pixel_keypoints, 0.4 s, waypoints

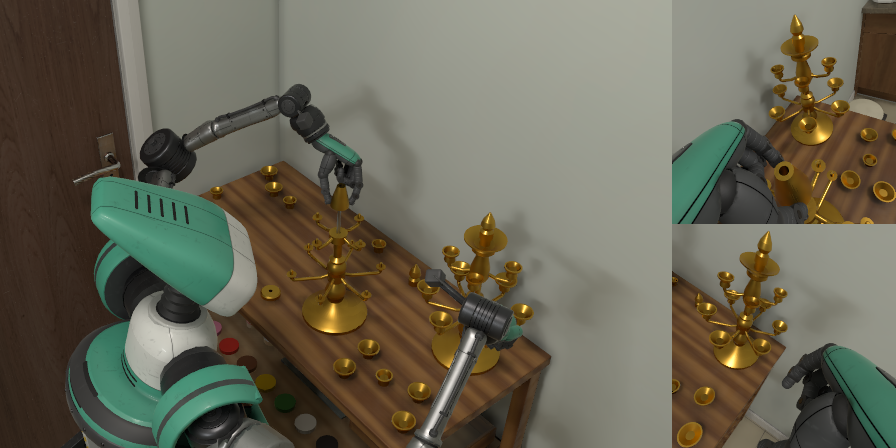R 232 206 1435, -22 66 72, 65 -45 61, 38, tips 15 11 125, 15 83 125, 6 44 74, -10 40 66, -21 39 60. L 10 -54 1743, -6 96 26, -100 -4 -7, 20, tips 17 -22 125, 15 -69 126, 7 -45 63, -10 -43 56, -22 -42 51. Base. Camera 1336, 4 -79 -61

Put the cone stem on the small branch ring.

R659617500626691501642666499t500500500m500500500r500500500l500499500 L507385505498468506509470505t503463486i506535484m500500500r500500500l500500500 B500500500
